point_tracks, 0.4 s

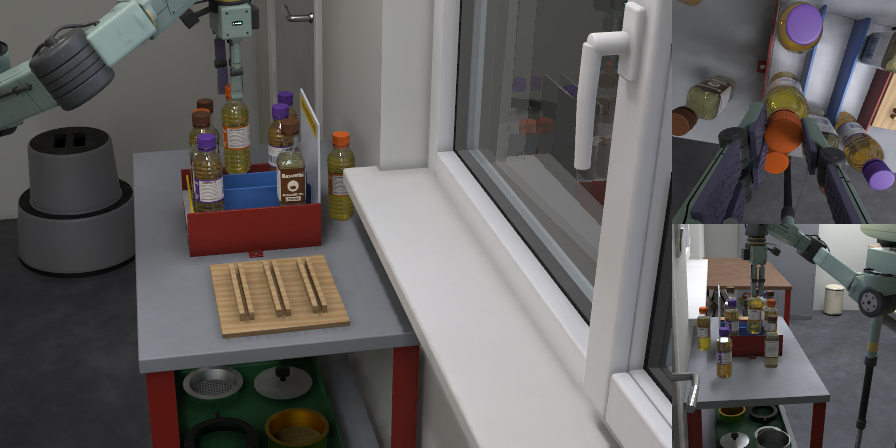R -178 -239 1828, 0 90 43, 36 40 -84, 28. Base. Camera 816, 0 -90 -43
0: (229.0, 16.5, 1.776)
1: (228.3, 80.9, 1.848)
2: (236.0, 88.9, 1.808)
base: (0.000, 0.000, 0.000)

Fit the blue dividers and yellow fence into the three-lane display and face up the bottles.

0: (227.7, 38.7, 1.792)
1: (227.6, 102.5, 1.860)
2: (233.7, 109.4, 1.828)
